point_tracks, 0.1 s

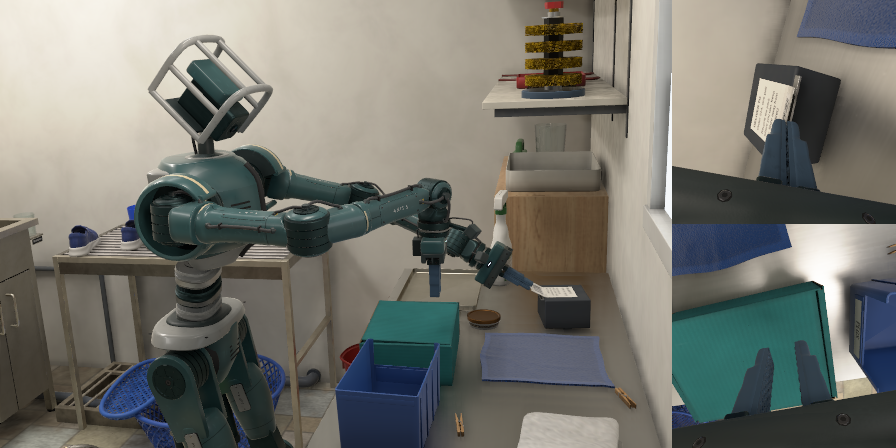R 213 139 1585, 5 97 23, -20 24 -95, 22. L 485 152 1878, 84 50 -19, -44 85 28, 0. Base. Camera 1598, -6 -97 -24
0: (433.1, 233.8, 1.557)
1: (435.1, 284.9, 1.605)
2: (433.6, 291.2, 1.565)
10: (484.6, 258.9, 1.901)
11: (524.3, 286.4, 1.881)
12: (528.4, 279.8, 1.875)
base: (0.000, 0.000, 0.000)

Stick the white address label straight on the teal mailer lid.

0: (433.0, 233.8, 1.557)
1: (435.1, 284.9, 1.604)
2: (433.6, 291.2, 1.565)
10: (482.6, 250.6, 1.895)
11: (523.5, 276.6, 1.874)
12: (527.3, 269.8, 1.868)
